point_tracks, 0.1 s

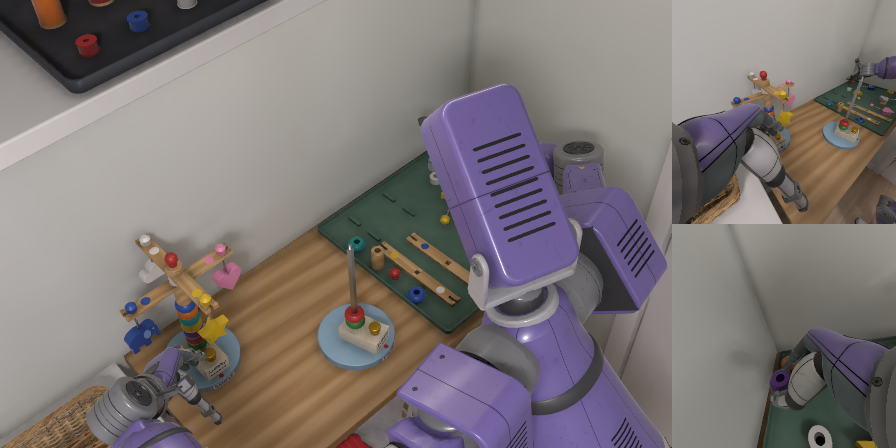R 249 -200 1923, -33 1 94, 86 -41 31, 20, tips 15 21 124, 15 69 125, 7 44 67, -10 41 59. L -204 254 1262, 52 45 73, 35 66 -66, 96, tips 15 12 123, 21 -106 124, 4 -106 125, -13 -107 122. Base. Camera 1344, -6 -69 -72
0: (463.7, 133.1, 1.810)
1: (432.4, 142.3, 1.917)
2: (446.3, 136.0, 1.930)
3: (0.015, 0.021, 0.124)
4: (0.015, 0.069, 0.125)
5: (0.007, 0.044, 0.067)
6: (-0.010, 0.041, 0.059)
10: (152.6, 360.6, 1.175)
11: (214.3, 415.9, 1.224)
12: (196.2, 356.8, 1.300)
13: (0.015, 0.012, 0.123)
14: (0.021, -0.106, 0.124)
15: (0.004, -0.106, 0.125)
16: (-0.013, -0.107, 0.122)
base: (0.000, 0.000, 0.000)

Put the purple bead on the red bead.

0: (461.5, 131.1, 1.767)
1: (427.9, 142.5, 1.869)
2: (435.7, 137.5, 1.880)
3: (0.016, 0.034, 0.122)
4: (0.016, 0.057, 0.122)
5: (0.007, 0.044, 0.065)
6: (-0.010, 0.041, 0.058)
10: (152.7, 360.7, 1.175)
11: (214.4, 416.1, 1.224)
12: (196.3, 357.0, 1.300)
